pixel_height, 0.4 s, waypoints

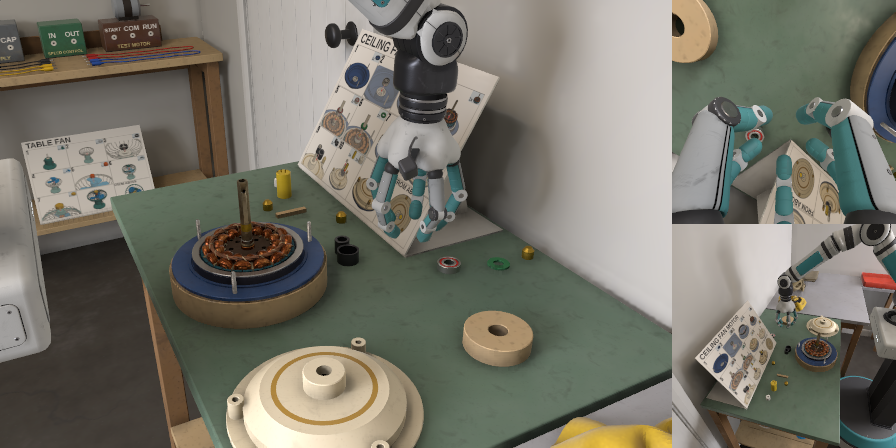R 99 403 788, -4 100 2, -37 -3 93, 49, tips 0 -33 147, 32 -10 147, 19 27 147, -19 26 146, -31 -10 146. Base. Camera 511, -1 46 89, 100 1 0

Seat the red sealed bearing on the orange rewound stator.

R454229072501493499501t500499500i500500500m500500500r500500500l500500500
